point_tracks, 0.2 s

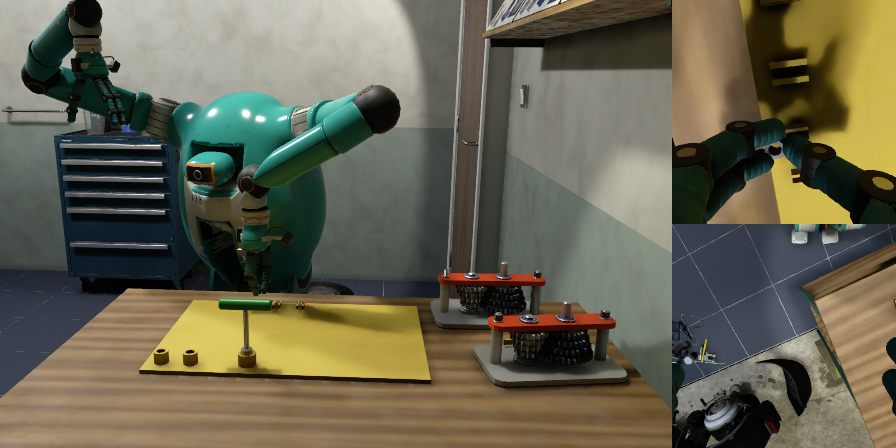R -563 -248 1406, -1 97 24, 90 11 -43, 126, tips 0 -75 146, 12 74 147, -12 74 147. L -172 139 1324, 0 97 23, -24 22 -95, 2, tips 0 8 145, 12 -8 146, -12 -14 146. Base. Camera 507, 1 -97 -24
0: (88.5, 63.2, 1.377)
1: (71.0, 115.3, 1.437)
2: (116.6, 117.6, 1.375)
3: (0.000, -0.075, 0.146)
4: (0.012, 0.074, 0.147)
5: (-0.012, 0.074, 0.147)
10: (255.0, 233.3, 1.296)
11: (254.7, 288.0, 1.313)
12: (258.3, 284.8, 1.334)
13: (0.000, 0.008, 0.145)
14: (0.012, -0.008, 0.146)
15: (-0.012, -0.014, 0.146)
base: (0.000, 0.000, 0.000)

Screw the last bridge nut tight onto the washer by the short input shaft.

0: (88.8, 63.1, 1.377)
1: (71.2, 115.2, 1.437)
2: (116.8, 117.5, 1.375)
10: (274.1, 224.8, 1.287)
11: (274.7, 279.9, 1.305)
12: (275.2, 277.0, 1.324)
13: (0.000, 0.005, 0.144)
14: (0.012, -0.003, 0.144)
15: (-0.012, -0.011, 0.145)
